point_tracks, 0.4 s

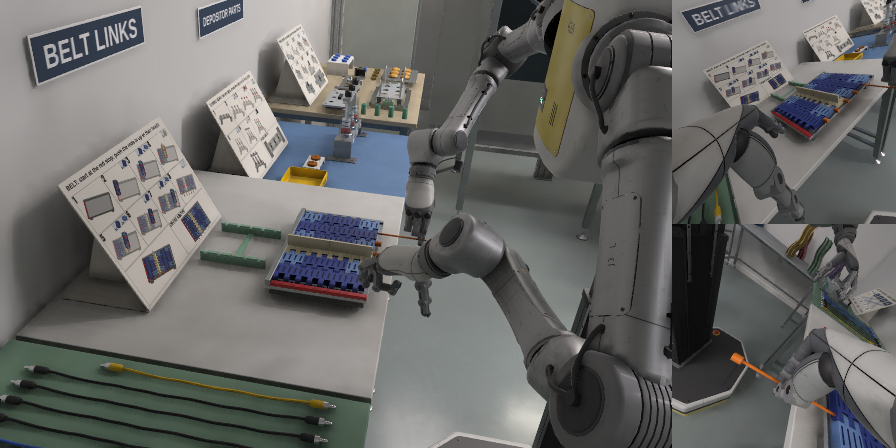R 209 36 1383, -3 88 48, -22 46 -86, 0, tips 17 41 134, 18 57 136, 7 47 72, -11 45 64. L 113 127 1033, -2 72 69, 84 38 -38, 104, tips 9 10 133, 26 -110 135, 7 -113 135, -11 -44 71. Base. Camera 729, 6 -87 -48
0: (424.5, 193.9, 1.326)
1: (419.8, 235.7, 1.392)
2: (419.1, 239.6, 1.375)
3: (0.017, 0.041, 0.134)
4: (0.018, 0.057, 0.136)
5: (0.007, 0.047, 0.072)
6: (-0.011, 0.045, 0.064)
10: (402.9, 246.9, 0.950)
11: (426.8, 306.7, 1.009)
12: (367.5, 278.0, 1.056)
13: (0.009, 0.010, 0.133)
14: (0.026, -0.110, 0.135)
15: (0.007, -0.113, 0.135)
16: (-0.011, -0.044, 0.071)
base: (0.000, 0.000, 0.000)

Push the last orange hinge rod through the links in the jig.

0: (405.1, 191.5, 1.332)
1: (401.3, 233.2, 1.398)
2: (400.4, 237.1, 1.381)
3: (0.016, 0.047, 0.132)
4: (0.019, 0.051, 0.133)
10: (402.7, 247.0, 0.950)
11: (426.5, 306.8, 1.009)
12: (367.2, 278.0, 1.056)
13: (0.009, 0.011, 0.133)
14: (0.026, -0.113, 0.135)
16: (-0.011, -0.043, 0.071)
